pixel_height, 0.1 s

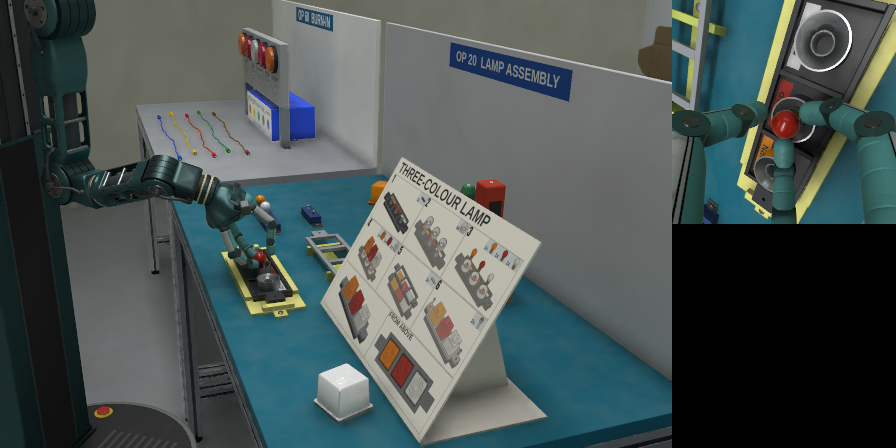R -151 555 1314, 48 87 3, -87 49 -8, 31, tips 0 -24 152, 21 12 151, -20 11 151. Base. Camera 608, 0 35 94, 100 -1 0

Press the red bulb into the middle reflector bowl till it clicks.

R257254052500500500508t500498501i505503502m495503502 B500500500
